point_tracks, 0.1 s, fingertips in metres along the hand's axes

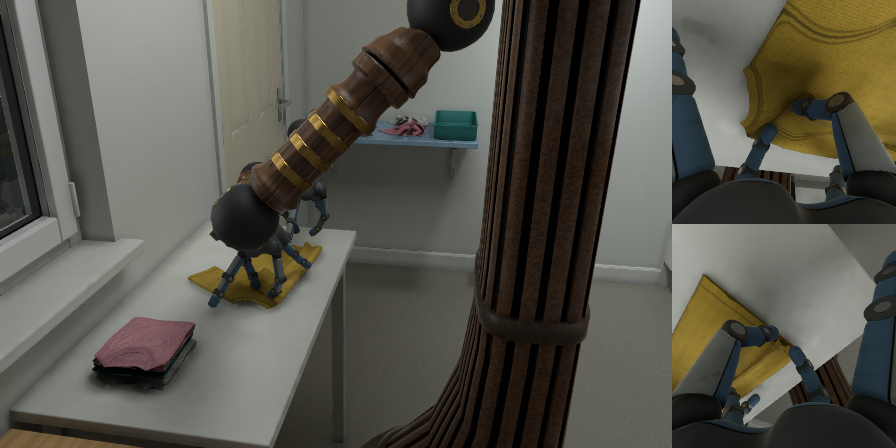R -91 15 1709, 0 92 39, 95 12 -29, 29, tips 0 -24 179, 143 0 160, 0 24 178, -140 0 163. L -178 158 1459, 1 93 38, -70 -27 67, 38, tips 0 29 177, 146 0 158, 0 -28 178, -143 0 160. Base. Camera 1521, -1 -92 -38
0: (302.6, 189.3, 1.663)
1: (295.7, 227.3, 1.716)
2: (311.4, 229.3, 1.702)
3 thumb: (0.000, -0.024, 0.179)
4 index: (0.143, 0.000, 0.160)
5 middle: (0.000, 0.024, 0.178)
6 ring: (-0.140, 0.000, 0.163)
10: (260.4, 242.6, 1.413)
11: (255.9, 282.9, 1.478)
12: (270.3, 290.8, 1.439)
13 thumb: (0.000, 0.029, 0.177)
14 index: (0.146, 0.000, 0.158)
15 middle: (0.000, -0.028, 0.178)
16 ring: (-0.143, 0.000, 0.160)
base: (0.000, 0.000, 0.000)

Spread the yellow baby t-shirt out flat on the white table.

0: (302.6, 189.3, 1.663)
1: (295.6, 227.3, 1.716)
2: (311.4, 229.3, 1.702)
4 index: (0.147, 0.000, 0.156)
5 middle: (0.000, 0.024, 0.179)
6 ring: (-0.146, 0.000, 0.157)
10: (259.9, 243.0, 1.416)
11: (253.5, 282.1, 1.486)
12: (271.9, 292.2, 1.436)
13 thumb: (0.000, 0.036, 0.179)
15 middle: (0.000, -0.037, 0.180)
16 ring: (-0.146, 0.000, 0.157)
